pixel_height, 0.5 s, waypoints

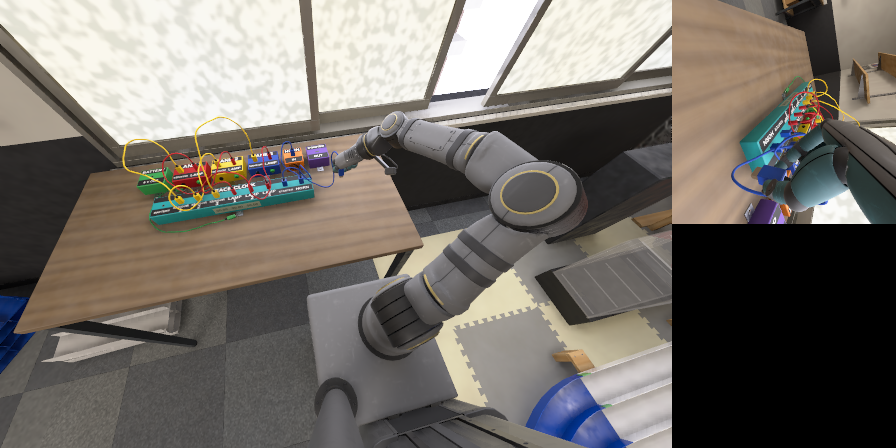R 16 493 504, -14 88 45, -96 -2 -27, 4, tips 14 27 104, 13 50 105, 6 38 53. Base. Camera 625, 0 85 53, 100 0 0

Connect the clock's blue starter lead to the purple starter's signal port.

R323143103518505506496t501515495i502485494m500500500 B500500500
